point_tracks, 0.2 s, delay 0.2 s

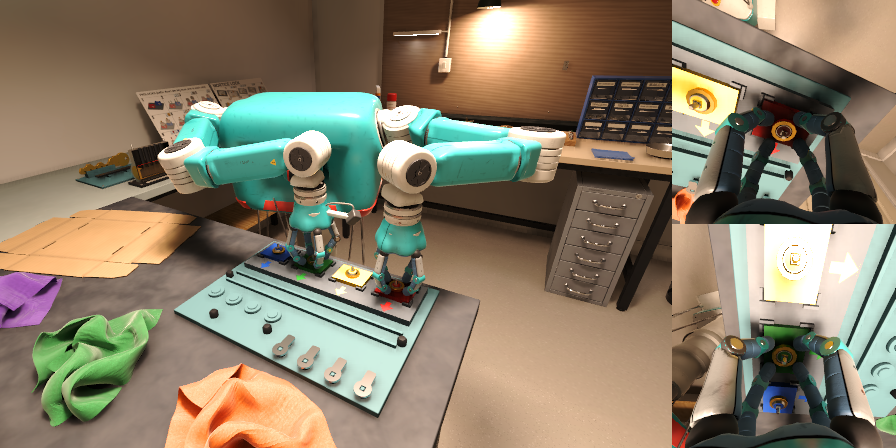R -45 66 695, 2 89 46, -94 17 -29, 33, tips 0 -23 123, 23 0 123, 0 23 123, -23 0 123. L 109 104 613, 1 89 45, 80 -28 53, 33, tips 0 23 123, 23 0 123, 0 -24 124, -24 0 124. Base. Camera 1221, -3 -89 -46
0: (309.8, 201.6, 0.640)
1: (325.2, 253.2, 0.703)
2: (300.3, 258.4, 0.687)
3: (0.000, -0.023, 0.123)
4: (0.023, 0.000, 0.123)
5: (0.000, 0.023, 0.123)
6: (-0.023, 0.000, 0.123)
10: (400.6, 220.8, 0.559)
11: (406.2, 275.7, 0.627)
12: (385.1, 286.6, 0.599)
13: (0.000, 0.023, 0.123)
14: (0.023, 0.000, 0.123)
15: (0.000, -0.024, 0.124)
16: (-0.024, 0.000, 0.124)
base: (0.000, 0.000, 0.000)

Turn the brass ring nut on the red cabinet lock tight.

0: (309.1, 201.5, 0.640)
1: (317.3, 249.1, 0.718)
2: (307.5, 262.7, 0.673)
6: (-0.022, 0.000, 0.123)
10: (400.9, 220.8, 0.560)
11: (395.1, 272.3, 0.637)
12: (397.2, 290.1, 0.590)
14: (0.023, 0.000, 0.124)
16: (-0.024, 0.000, 0.123)
